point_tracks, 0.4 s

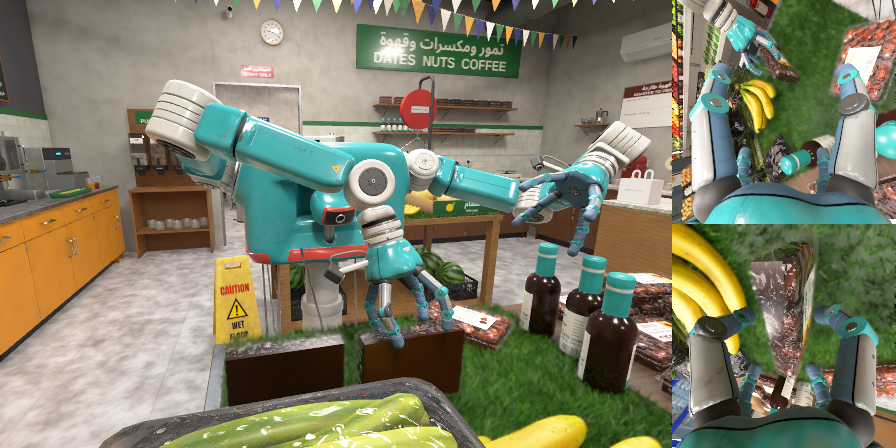R 109 148 491, 29 96 -6, 56 -12 82, 84, tips 0 -48 123, 49 0 123, 0 49 123, -51 0 123. L 371 -9 586, -73 64 -21, -23 6 97, 126, tips 0 73 123, 73 0 123, 0 -73 123, -73 0 123. Camera 369, 0 -98 -22
0: (385.6, 245.8, 0.498)
1: (395.5, 339.3, 0.448)
2: (422.6, 313.0, 0.534)
3: (0.000, -0.048, 0.123)
4: (0.049, 0.000, 0.123)
5: (0.000, 0.049, 0.123)
6: (-0.051, 0.000, 0.123)
10: (588.3, 175.4, 0.612)
11: (516.9, 220.7, 0.657)
12: (589.1, 214.3, 0.515)
13: (0.000, 0.073, 0.123)
14: (0.073, 0.000, 0.123)
15: (0.000, -0.073, 0.123)
16: (-0.073, 0.000, 0.123)

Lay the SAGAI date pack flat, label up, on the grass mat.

0: (385.0, 259.5, 0.503)
1: (396.2, 352.2, 0.456)
2: (420.8, 326.3, 0.535)
3: (0.000, -0.046, 0.123)
4: (0.042, 0.000, 0.123)
5: (0.000, 0.042, 0.123)
6: (-0.044, 0.000, 0.123)
10: (588.1, 175.3, 0.612)
11: (516.8, 220.6, 0.657)
12: (588.9, 214.2, 0.515)
